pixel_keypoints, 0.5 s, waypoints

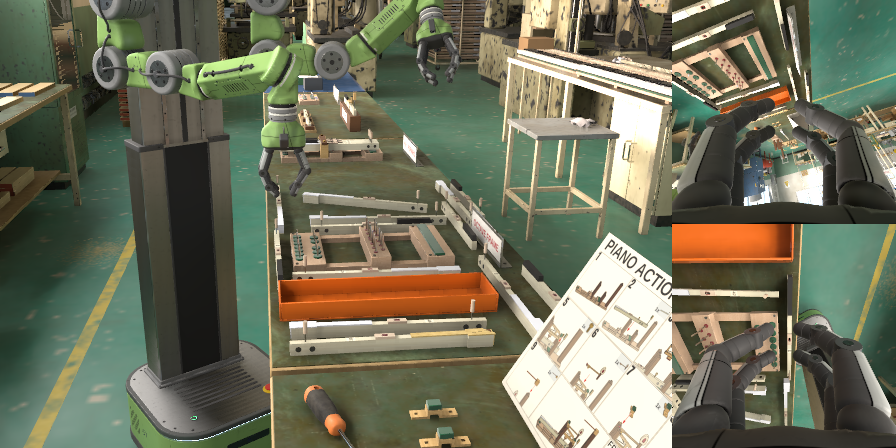R -111 -78 1470, -1 94 34, -99 4 -11, 21, tips 18 -18 146, 18 18 147, -18 18 147, -18 -19 146. L 264 -372 1713, 11 96 -25, 96 -17 -23, 21, tips 18 19 147, 18 -18 147, -18 -18 147, -18 18 147. Base. Camera 634, 0 -94 -34

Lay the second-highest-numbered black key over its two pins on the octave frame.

R443444520455521520433522520t500500501i500500500m500500500r500501500 L594272518610332518591338519t500500499i500500500m500500500r500500500 B500500500
